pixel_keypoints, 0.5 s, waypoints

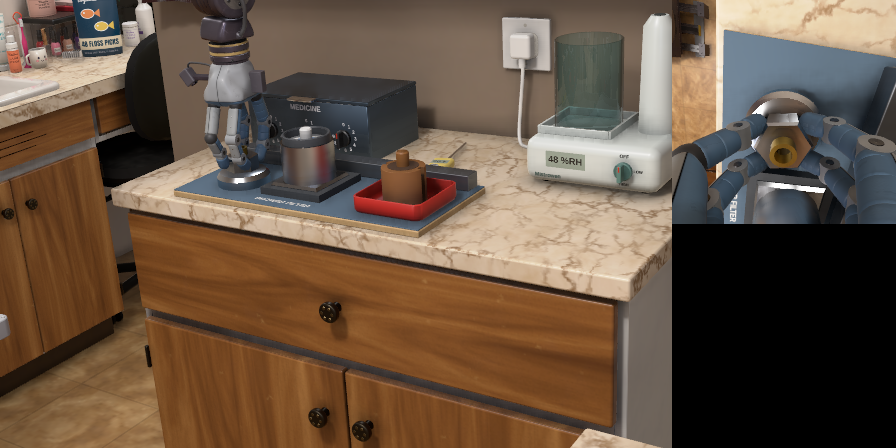R -144 -103 1619, 8 93 36, 42 -36 83, 26, tips 18 -21 146, 18 21 145, -18 20 146, -18 -21 145. Camera 517, -8 -93 -35

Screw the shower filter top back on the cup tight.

R397243489402363494410355486t500527487i500463481m500463480r500538481
